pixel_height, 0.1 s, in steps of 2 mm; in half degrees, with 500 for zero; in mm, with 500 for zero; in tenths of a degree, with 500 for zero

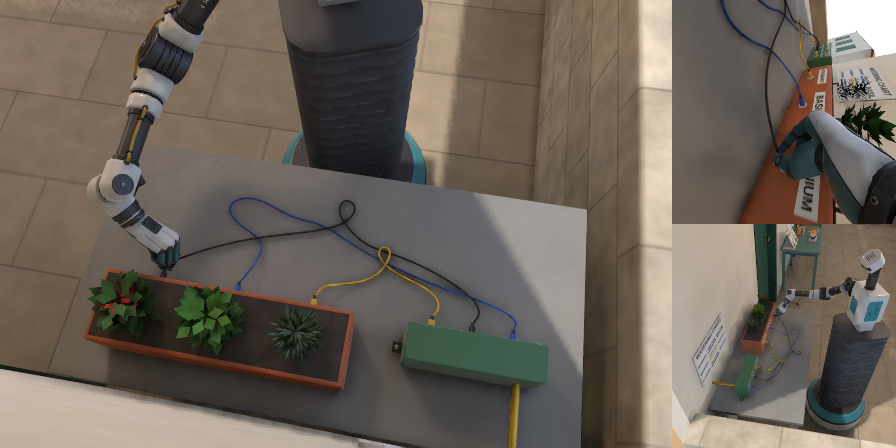R -446 1218 366, -10 81 -58, 98 -1 -18, 0, tips 17 39 123, 16 56 125, 6 44 68, -10 40 61, -21 40 55. Base. Camera 2075, -3 93 36, 100 4 0

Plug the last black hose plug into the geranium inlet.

R163268429500500500500t499504499i501495499m500500498r500501498l500500498 B500500500
